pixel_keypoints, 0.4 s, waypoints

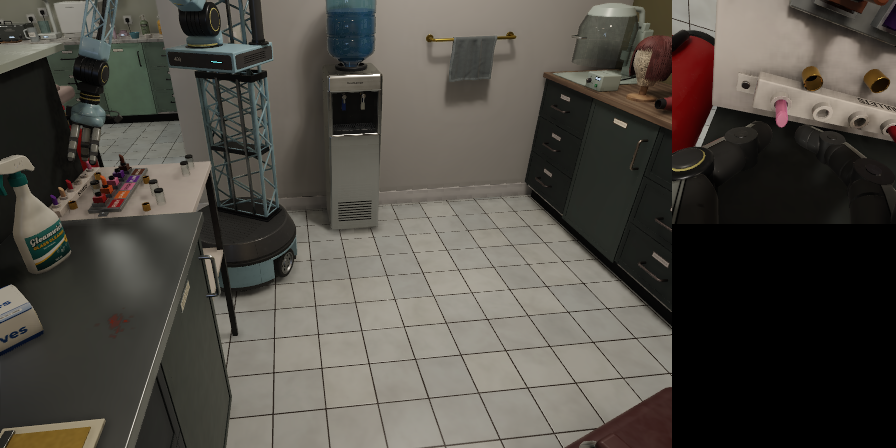R -859 -243 1540, -25 91 33, 36 40 -84, 21, tips 0 -23 176, 30 125 157, 0 21 178, -30 125 157. Base. Camera 1486, -2 -87 -50

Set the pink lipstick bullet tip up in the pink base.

R255354509254403506252407512t500503500i500500500m500497500r500500500
